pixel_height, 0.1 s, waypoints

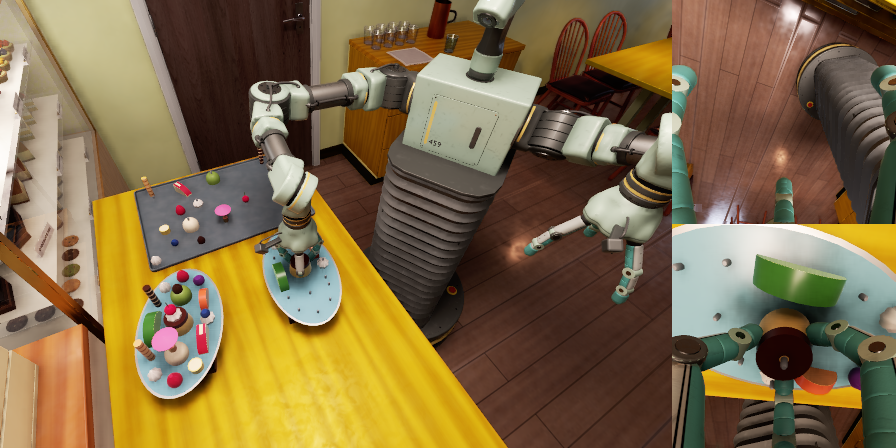R -61 662 476, 0 100 0, -11 0 99, 41, tips 0 -28 146, 25 14 146, -25 14 146. L 450 455 351, 0 100 0, -98 0 18, 142, tips 0 82 147, 71 -41 147, -71 -41 147. Base. Camera 766, 3 74 67, 100 -4 0

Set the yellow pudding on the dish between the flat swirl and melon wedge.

R300265087500500500485t500513496i485491493m516491493 L578256311500501499500 B500500500
